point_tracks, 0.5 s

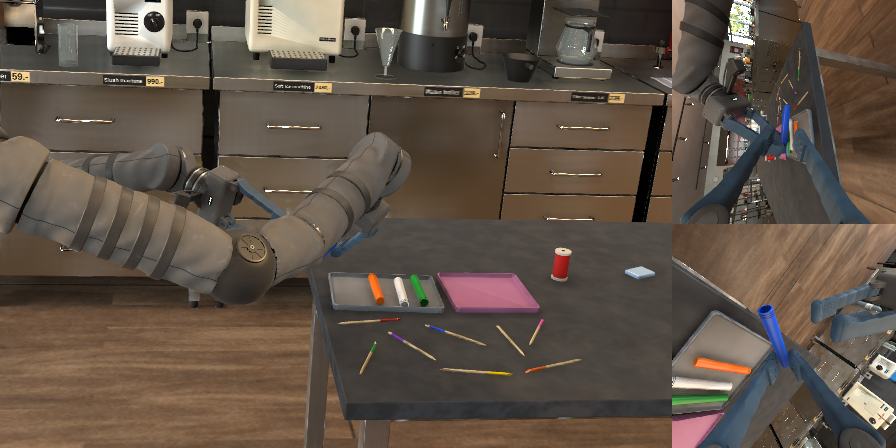R -5 32 1676, -28 49 83, -74 -65 13, 14. L -90 17 1653, 83 47 -30, -29 83 49, 29. Camera 699, 7 -94 -35
0: (352.5, 206.5, 1.577)
1: (339.3, 247.6, 1.674)
2: (324.9, 234.8, 1.678)
10: (226.3, 200.6, 1.689)
11: (278.7, 244.6, 1.665)
12: (286.2, 221.0, 1.641)

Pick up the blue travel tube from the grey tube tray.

0: (334.6, 235.2, 1.538)
1: (323.0, 248.6, 1.654)
2: (320.5, 237.2, 1.656)
10: (226.3, 200.6, 1.689)
11: (278.7, 244.6, 1.665)
12: (286.3, 221.0, 1.641)
